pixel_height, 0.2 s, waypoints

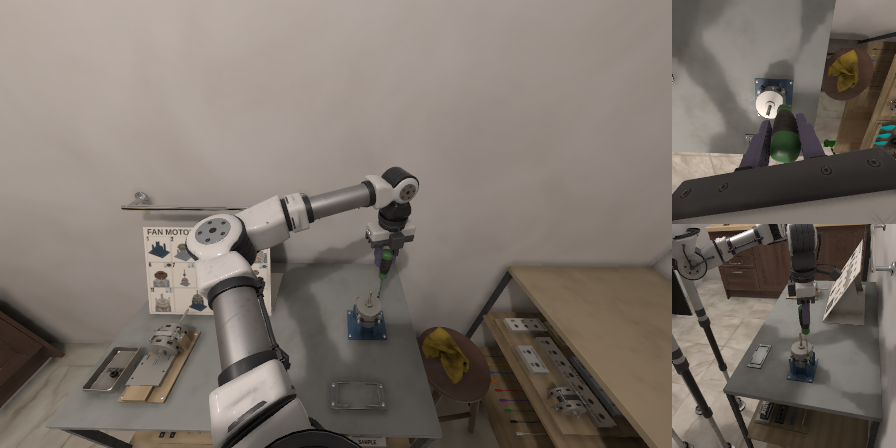R 134 437 439, 0 100 0, 97 0 25, 32. Base. Camera 707, 0 58 81, 100 0 0

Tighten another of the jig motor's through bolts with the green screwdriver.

R384259268500438500490 B500500500
